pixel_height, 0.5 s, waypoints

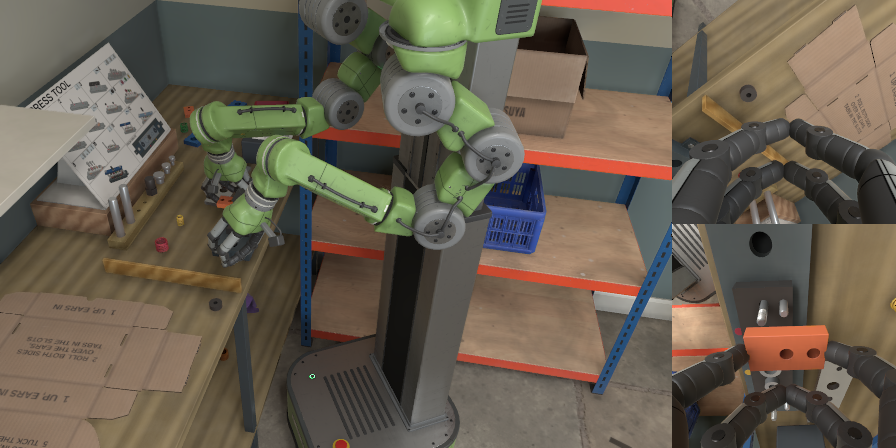R -227 865 1215, 5 95 32, -98 -1 19, 53, tips 18 -32 146, 18 37 147, -18 6 146, -18 -4 146. L -195 792 910, -48 88 0, -63 -34 -70, 0, tips 18 10 146, 18 -3 146, -18 -6 146, -18 7 146. Base. Camera 985, 2 62 79, 100 -3 0

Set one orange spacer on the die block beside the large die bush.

R239200111496499500485t500514497i500478495m500480490r500520489 L224253193t500498500i500504499m500504498r500497499 B500500500
